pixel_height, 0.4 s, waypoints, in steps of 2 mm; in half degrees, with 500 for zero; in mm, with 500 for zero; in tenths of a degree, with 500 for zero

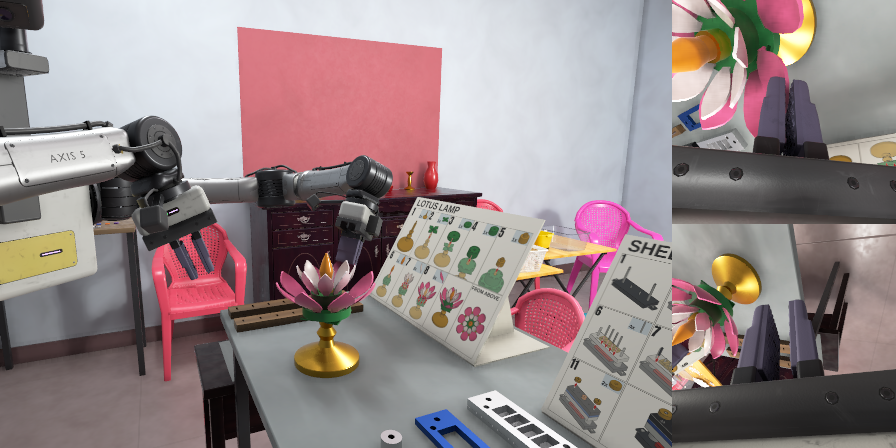R -195 162 586, 33 94 10, -87 35 -35, 12. L 21 216 831, -27 91 -32, 31 40 86, 4. Base. Camera 1178, 0 17 98, 100 0 0

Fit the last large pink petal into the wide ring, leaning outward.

R198264508 L346260477500500500496 B500500500
